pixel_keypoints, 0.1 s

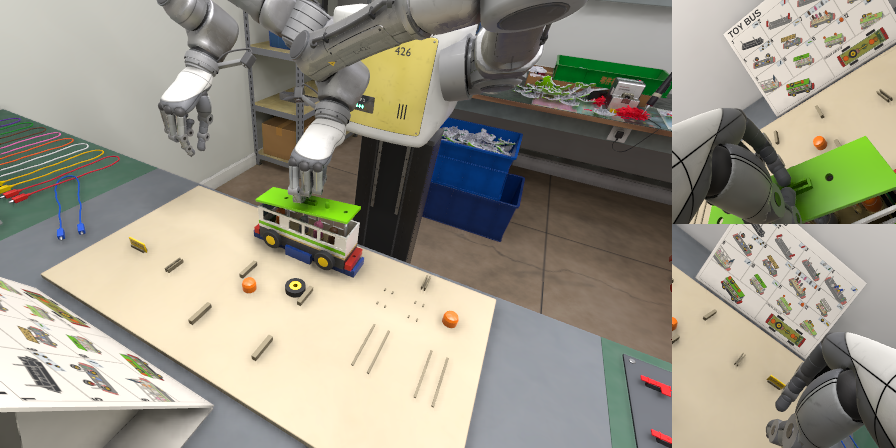R -288 -158 725, -7 80 59, -47 50 -73, 3, tips 16 37 134, 17 65 135, 7 47 80, -11 44 71. L -58 -47 668, -9 83 54, 35 -48 80, 0, tips 18 -41 122, 20 -60 124, 7 -47 68, -11 -41 63. Base. Camera 505, 6 -80 -59

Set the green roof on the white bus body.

R349294500365380503355388497t500500500i500500500m500500500r500500500 L474374518473460517468467517t501491497i501509496m500500500r500500500 B500500500
